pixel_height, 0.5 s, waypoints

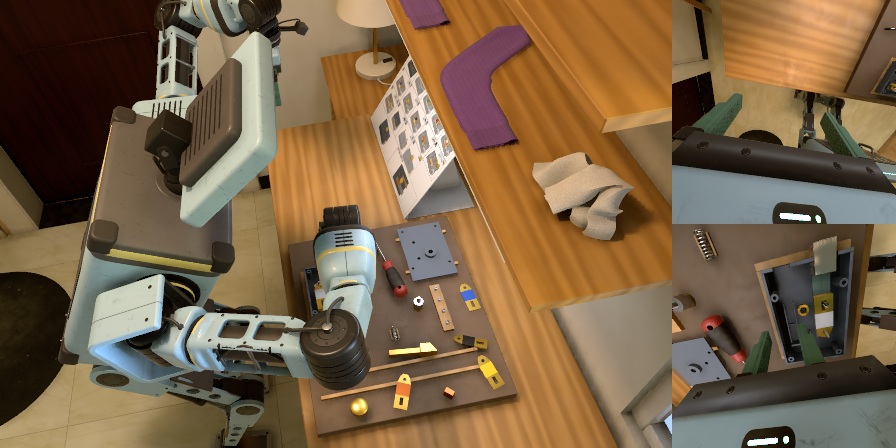R -48 1060 690, 0 100 0, -98 0 -19, 37. L -208 828 1111, 0 100 0, 13 0 -99, 110. Base. Camera 1152, -6 78 63, 100 7 0

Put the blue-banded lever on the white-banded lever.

R439278092499495500503 L274085324
